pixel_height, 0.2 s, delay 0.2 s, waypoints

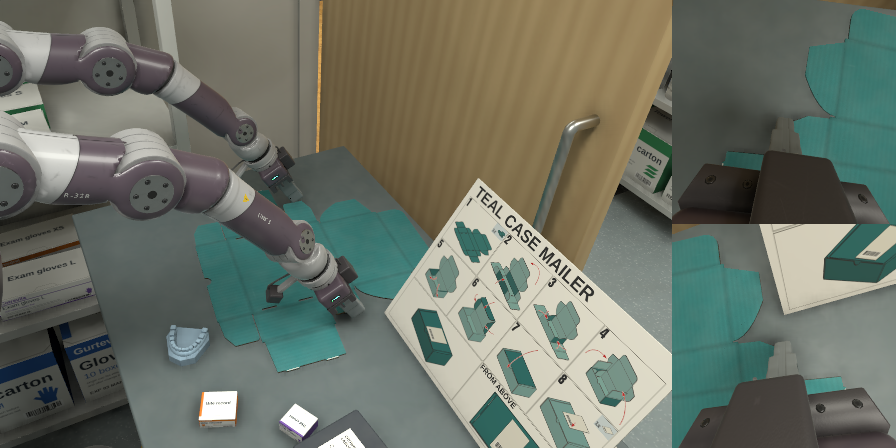R 65 815 738, 50 85 18, 35 -1 -94, 0. L -58 814 1063, 48 85 19, 36 0 -93, 0. Base. Camera 846, 3 64 76, 100 -4 0

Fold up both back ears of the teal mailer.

R349284064501500500500 L297189063499500500500 B500500500
